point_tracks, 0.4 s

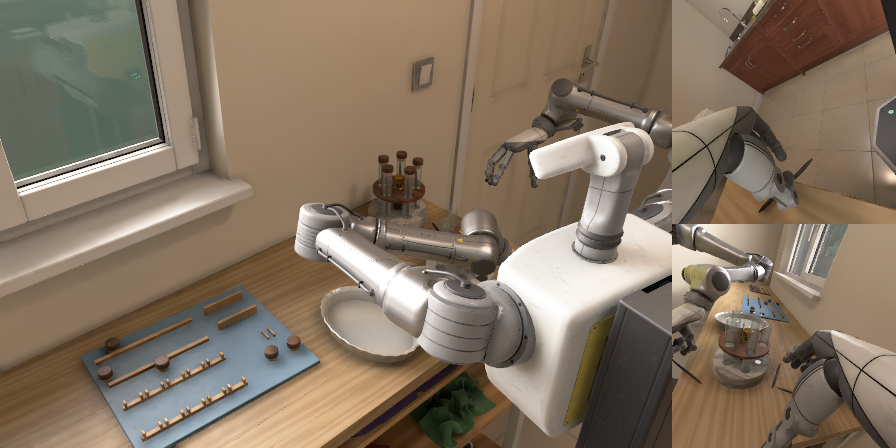R 466 -109 1602, -11 97 20, -97 -6 -23, 104, tips 9 -10 133, 25 112 135, 6 113 135, -11 113 131. L 420 181 1427, 4 71 70, -99 -7 13, 7, tips 17 -34 122, 18 -67 123, 7 -47 80, -11 -43 72. Base. Camera 1799, -1 -84 -54
0: (522.0, 134.7, 1.577)
1: (535.4, 182.7, 1.616)
2: (492.4, 179.1, 1.587)
3: (0.009, -0.010, 0.133)
4: (0.025, 0.112, 0.135)
5: (0.006, 0.113, 0.135)
6: (-0.011, 0.113, 0.131)
10: (525.0, 266.7, 1.343)
11: (510.2, 300.4, 1.429)
12: (522.0, 301.4, 1.426)
13: (0.017, -0.034, 0.122)
14: (0.018, -0.067, 0.123)
15: (0.007, -0.047, 0.080)
16: (-0.011, -0.043, 0.072)
base: (0.000, 0.000, 0.000)

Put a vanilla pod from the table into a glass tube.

5: (0.007, 0.113, 0.135)
10: (524.4, 272.2, 1.349)
11: (509.6, 305.5, 1.434)
12: (521.4, 306.4, 1.431)
15: (0.007, -0.047, 0.081)
